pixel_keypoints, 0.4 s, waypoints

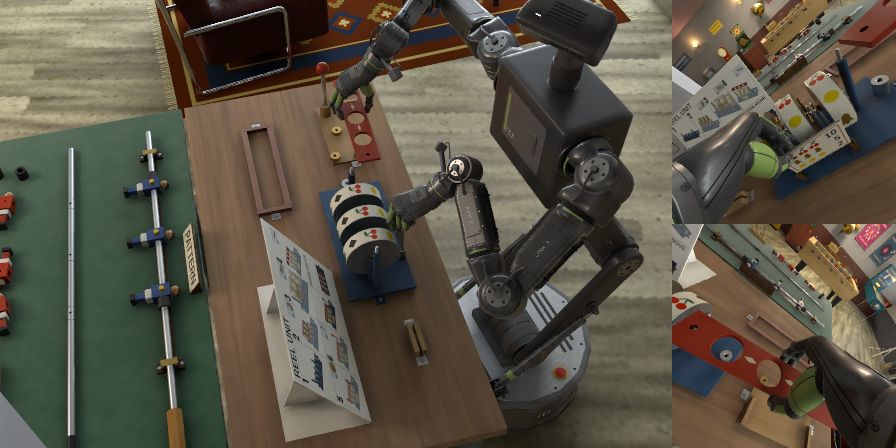R 46 -291 1963, 5 63 77, -98 20 -10, 52, tips 15 14 124, 24 81 125, 6 81 125, -10 43 56, -22 42 51. L 157 1 1827, -13 63 76, 97 -8 23, 0, tips 15 -40 124, 23 -54 125, 6 -54 125, -10 -42 56, -22 -42 51. Base. Camera 2392, -4 -63 -77

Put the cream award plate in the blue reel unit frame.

R515275500527327499506333500t502523496i499488498m500488498r500500500l501500500 L575455507568504506560504506t502479491i498510496m500509495r500499500l501500500 B500500500
